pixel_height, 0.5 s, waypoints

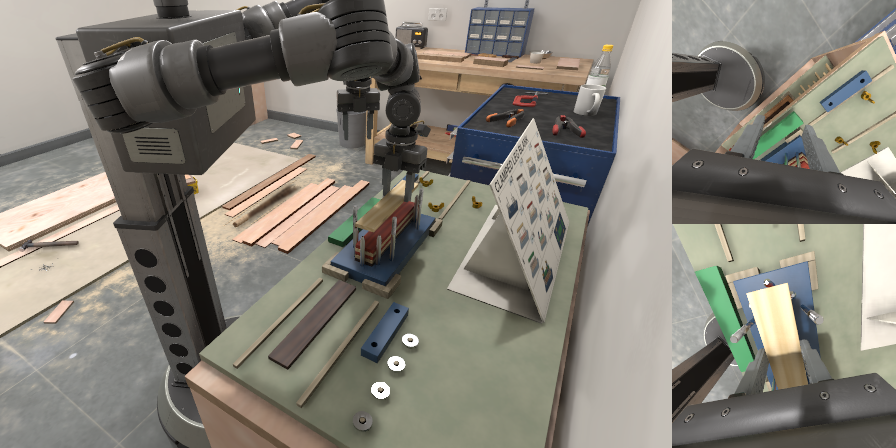R 137 445 823, 0 100 0, 84 0 -54, 44. L 53 384 1057, 0 100 0, 100 0 7, 53. Base. Camera 600, -1 54 84, 100 2 0

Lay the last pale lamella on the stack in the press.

R395207112500499500490 L357134216 B500500500
